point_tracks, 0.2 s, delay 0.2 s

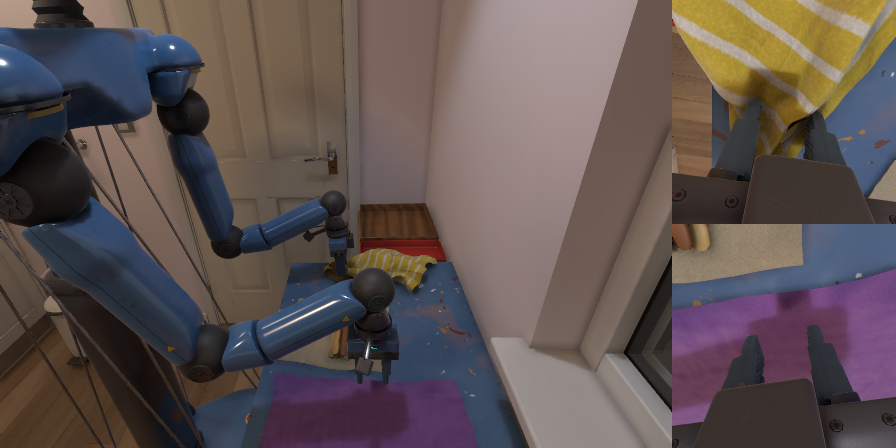R 75 308 718, 5 87 49, 100 -1 -8, 40. L 19 136 1104, 12 87 48, -6 49 -87, 40. Base. Camera 1504, -5 -87 -48
0: (371.9, 331.3, 0.659)
1: (356.8, 373.2, 0.720)
2: (386.5, 374.0, 0.715)
10: (336.7, 233.6, 1.047)
11: (340.6, 272.2, 1.078)
12: (341.4, 260.8, 1.130)
base: (0.000, 0.000, 0.000)

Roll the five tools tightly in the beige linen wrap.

0: (371.9, 331.3, 0.659)
1: (356.7, 373.2, 0.720)
2: (386.5, 374.0, 0.715)
10: (333.7, 223.4, 1.029)
11: (340.0, 262.7, 1.059)
12: (342.0, 251.4, 1.111)
